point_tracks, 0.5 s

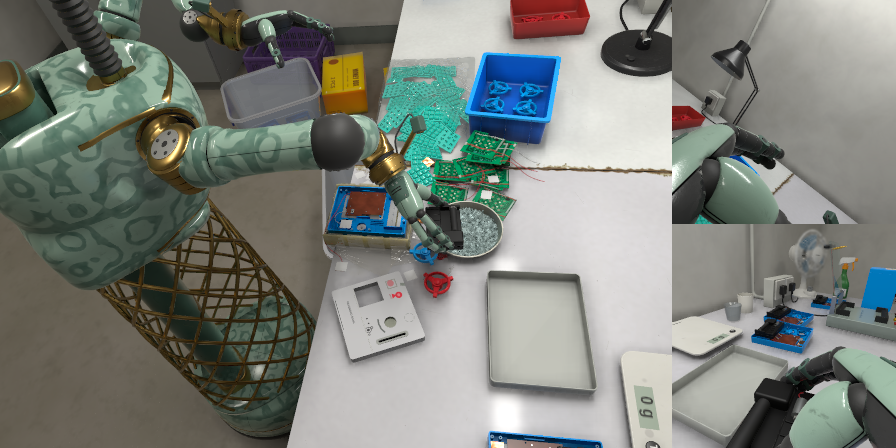R 179 0 830, 78 47 43, -10 75 -65, 77, tips 13 -6 105, 18 83 106, 4 83 105. L -51 -285 807, 65 67 -36, -76 59 -26, 81, tips 13 10 103, 18 -89 104, 3 -89 105. Camera 1544, -17 -61 -77
0: (390.2, 187.0, 0.779)
1: (441.9, 201.7, 0.861)
2: (444.4, 245.9, 0.799)
3: (0.013, -0.006, 0.105)
4: (0.018, 0.083, 0.106)
5: (0.004, 0.083, 0.105)
10: (259.0, 7.4, 0.850)
11: (278.3, 61.9, 0.794)
12: (327.1, 30.7, 0.820)
13: (0.013, 0.010, 0.103)
14: (0.018, -0.089, 0.104)
15: (0.003, -0.089, 0.105)

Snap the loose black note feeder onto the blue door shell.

0: (345.4, 159.0, 0.870)
1: (396.7, 181.3, 0.943)
2: (391.2, 213.6, 0.892)
3: (0.016, 0.040, 0.102)
4: (0.017, 0.052, 0.106)
5: (0.004, 0.063, 0.103)
10: (258.8, 7.2, 0.851)
11: (278.1, 61.6, 0.794)
12: (326.9, 30.4, 0.821)
